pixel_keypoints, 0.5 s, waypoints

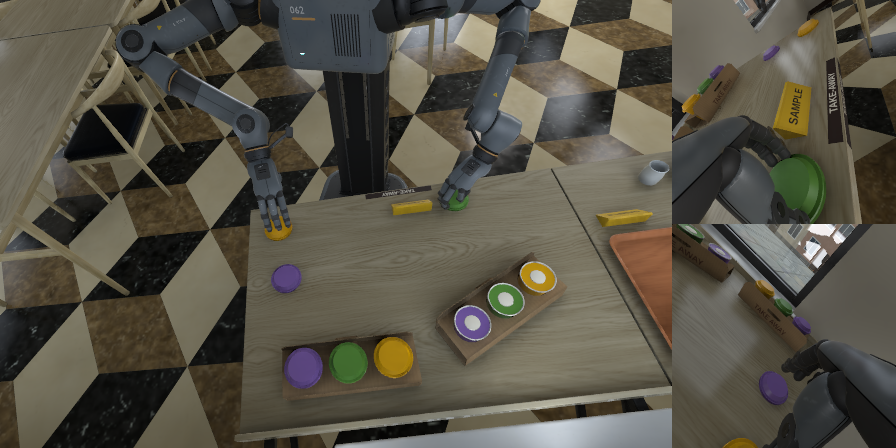R -147 -42 943, 10 64 76, 22 73 -65, 96, tips 16 -13 122, 29 105 124, 6 107 125, -18 107 121. L 342 -84 1038, 10 55 83, 79 -55 27, 61, tips 17 -9 123, 27 -85 125, 6 -89 125, -13 -40 61. Base. Camera 881, -11 -54 -83

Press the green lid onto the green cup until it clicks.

R432423500441454497446496503t500500500i501502500r500499500 L629408465628442467612462470t501489500i500505500m500508499r500499496
